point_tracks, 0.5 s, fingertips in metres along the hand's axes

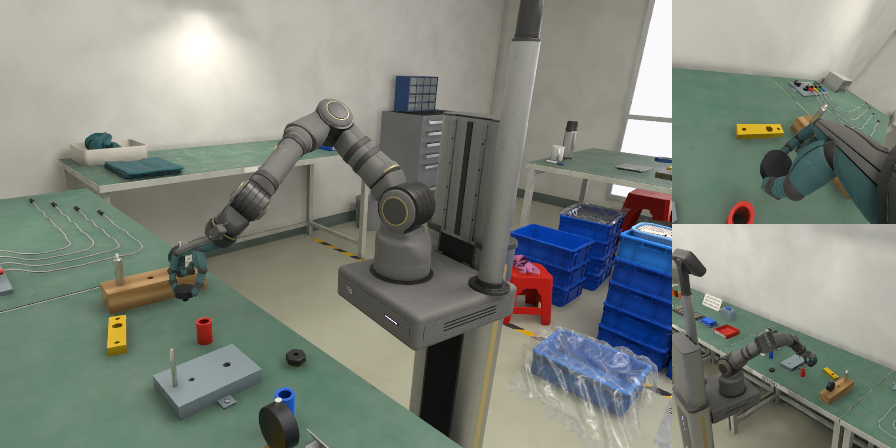R -296 125 914, -16 99 0, -93 -15 33, 22, tips 13 16 104, 12 62 105, 5 38 53. Base. Camera 1324, 3 -95 -32
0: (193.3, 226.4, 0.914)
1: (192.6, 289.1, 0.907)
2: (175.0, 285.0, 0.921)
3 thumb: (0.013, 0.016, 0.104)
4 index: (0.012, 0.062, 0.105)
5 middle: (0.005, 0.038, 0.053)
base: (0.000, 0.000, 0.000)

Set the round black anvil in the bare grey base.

0: (218.6, 255.8, 0.825)
1: (222.8, 324.4, 0.822)
2: (207.7, 323.7, 0.823)
3 thumb: (0.013, 0.029, 0.101)
4 index: (0.014, 0.049, 0.102)
